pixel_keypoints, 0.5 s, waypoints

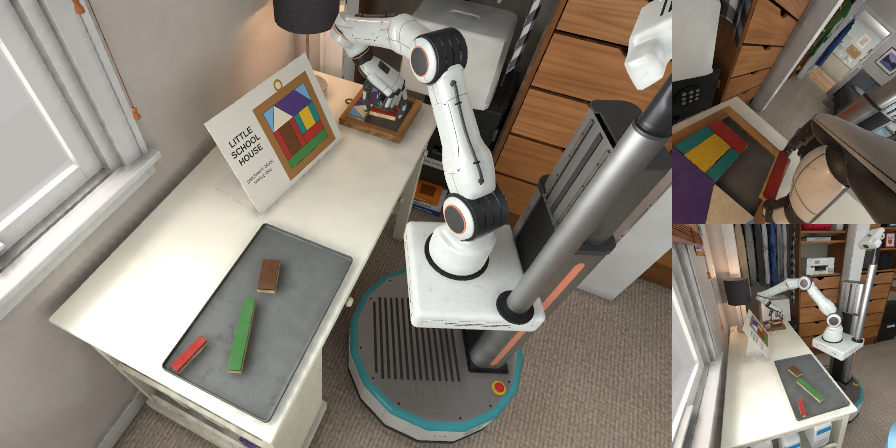R 157 -377 1429, -3 62 78, 95 27 -18, 57, tips 21 13 177, 22 119 178, 9 64 89, -14 61 79, -31 60 72. Base. Camera 1760, 3 -61 -79

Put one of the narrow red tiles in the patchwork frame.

R561274532547317531564324530t501511500i501489500m500500500r500500500l501500500 B500500500
